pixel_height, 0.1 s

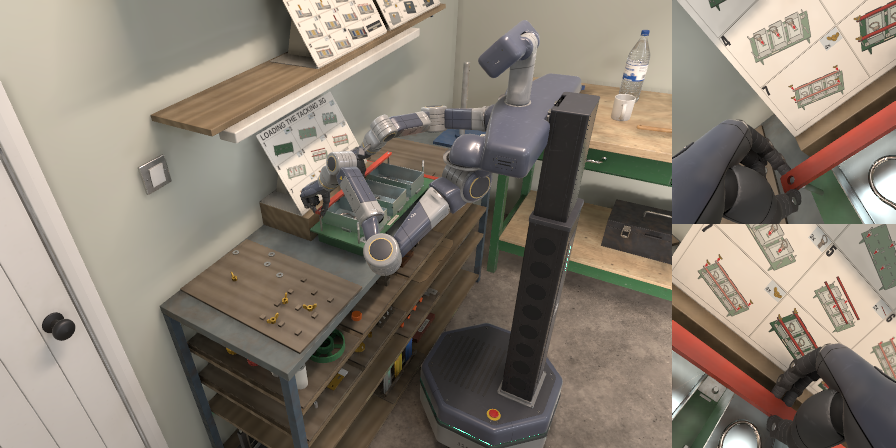R 4 886 1545, 3 100 5, -84 0 55, 15, tips 15 32 124, 23 62 125, 7 62 126, -10 43 55, -22 42 51. L -120 887 1356, 0 100 0, 83 0 -56, 5, tips 16 -34 124, 16 -63 125, 7 -45 63, -10 -43 56, -22 -42 51. Base. Camera 1038, -4 57 82, 100 7 0

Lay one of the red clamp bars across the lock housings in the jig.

R355178150500500500485t502521492i498490497m499487494r500500500l500500500 L319211148500500500495t503482494i502518494m500500500r500500500l500500500 B500500500
